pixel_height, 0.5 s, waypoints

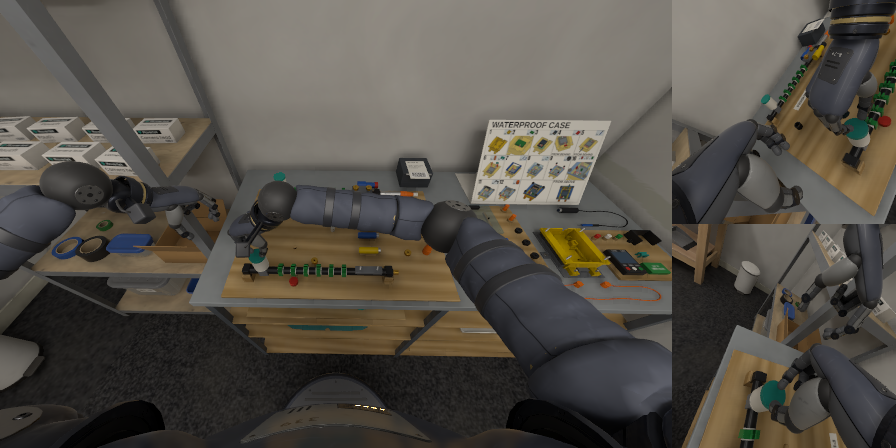R -209 481 314, 0 100 0, -95 0 32, 10, tips 16 25 123, 16 56 123, 6 44 71, -10 40 63, -21 39 57. L -327 420 348, 0 100 0, -50 0 -87, 52, tips 15 -13 124, 24 -81 125, 6 -80 125, -10 -40 66, -21 -39 59. Base. Head 0 50. Camera 630, 0 77 64, 100 0 0

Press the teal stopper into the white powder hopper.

R253250149500500500490t500508500i500498501m500500502r500500502l500500502 L201224211t500500500i500501501m499501500r500500499l499500499 B500500500 E501500
